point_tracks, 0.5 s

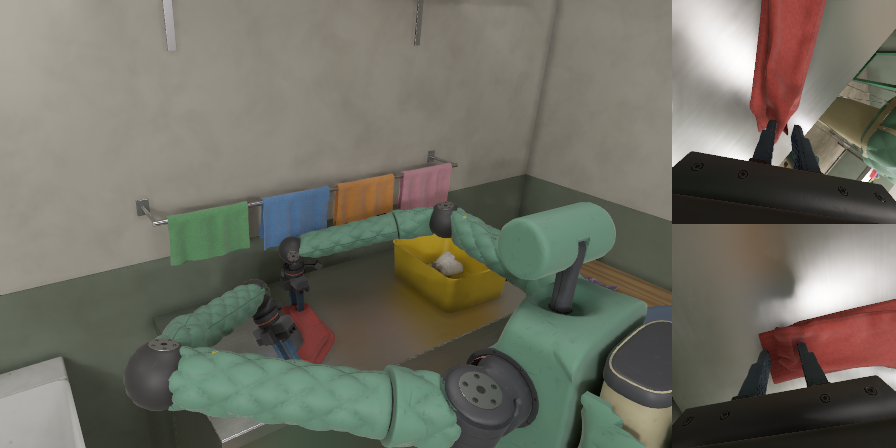R -131 270 1693, 4 90 44, 54 35 -77, 38. L -123 372 1382, 46 87 16, 80 -34 -50, 22. Base. Camera 948, 3 -92 -40
0: (293.3, 272.7, 1.641)
1: (291.9, 299.2, 1.716)
2: (300.2, 307.4, 1.671)
10: (269.1, 321.9, 1.362)
11: (296.1, 357.1, 1.371)
12: (284.6, 360.1, 1.392)
base: (0.000, 0.000, 0.000)

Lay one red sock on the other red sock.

0: (295.2, 263.1, 1.622)
1: (293.5, 290.4, 1.696)
2: (301.9, 298.4, 1.651)
10: (270.4, 310.4, 1.343)
11: (295.0, 346.6, 1.367)
12: (276.2, 350.8, 1.379)
